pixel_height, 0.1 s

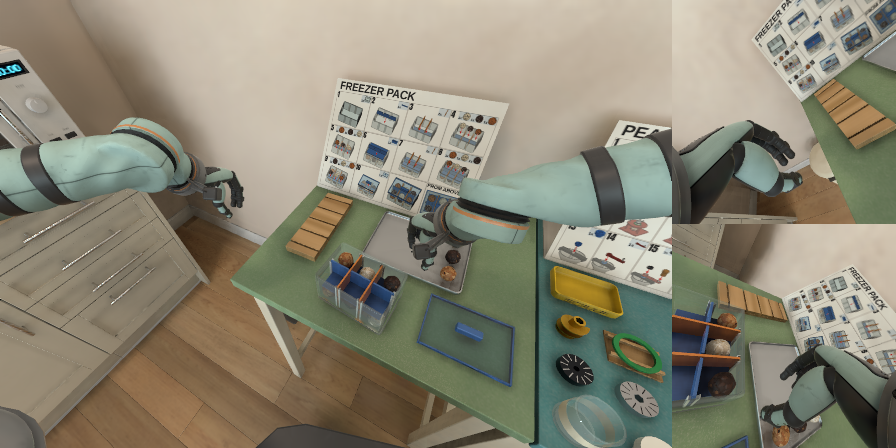R 143 388 291, 2 100 -9, -20 9 98, 26, tips 12 13 105, 12 66 106, 6 36 61. L -217 347 382, 1 100 1, -19 1 -98, 18, tips 12 -24 105, 20 -54 105, 6 -55 105. Base. Camera 499, -2 72 69, 100 3 0

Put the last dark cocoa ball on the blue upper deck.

R435248096501500500501t500499500i500500500m500500502 L231207152500500500501t500500500i500500500m500500500 B500500500
